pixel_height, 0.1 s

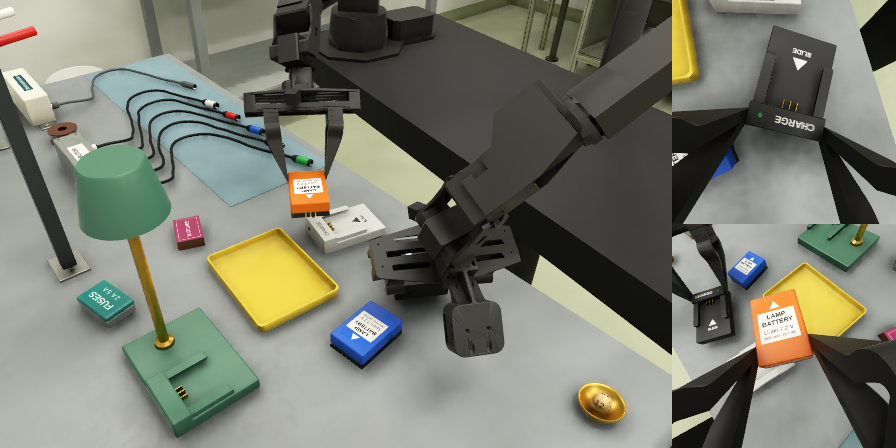R -42 385 612, 5 79 -61, -99 -3 -12, 47. L 99 452 471, -9 90 43, 99 1 17, 64. Camera 484, -1 61 79, 100 1 0

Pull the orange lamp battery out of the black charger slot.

R283187091499503499490 L422289023500500500494
